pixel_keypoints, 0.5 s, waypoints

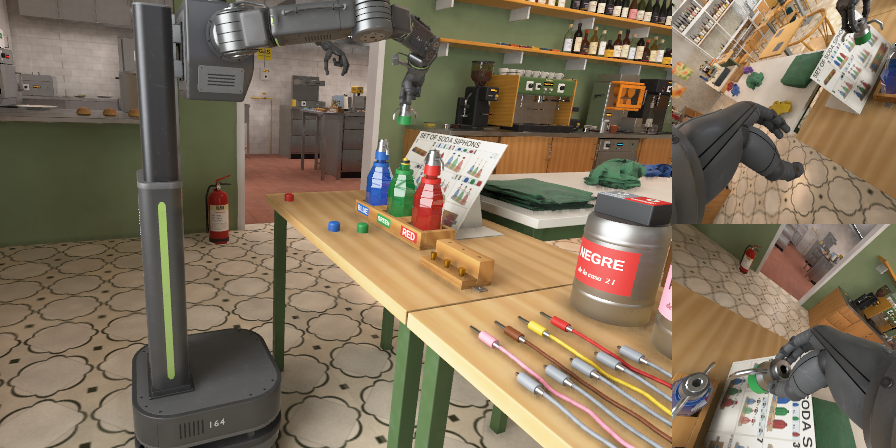R 220 -367 1401, -5 96 28, -7 -29 96, 25, tips 12 19 104, 20 57 105, 5 57 105, -9 36 47, -18 35 43. L -3 -571 1682, -5 96 27, -100 -6 3, 44, tips 13 -11 104, 20 -68 106, 6 -67 105, -9 -34 56, -18 -33 50. Base. Camera 1123, 5 -96 -28

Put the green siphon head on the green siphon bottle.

R574262496572323501570323491t502518495i499491498m499491497r500499500l501499501 L500222501t500500500i500500500m500500500r500500500l500500499
